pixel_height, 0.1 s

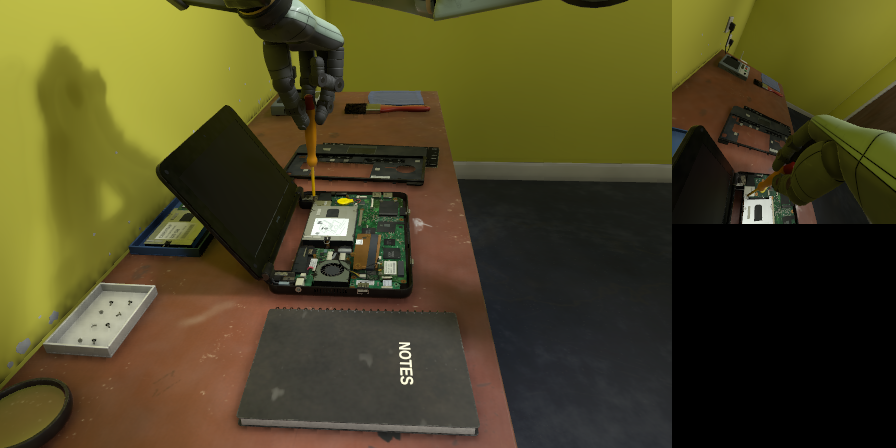R -48 193 671, 7 100 6, 56 -9 83, 4, tips 20 45 148, 31 66 149, 8 69 150, -14 52 67. Camera 359, -2 49 87, 100 4 0

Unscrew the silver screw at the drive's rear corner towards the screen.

R307113167499506500496t502517494i498490496m500491496r500500500
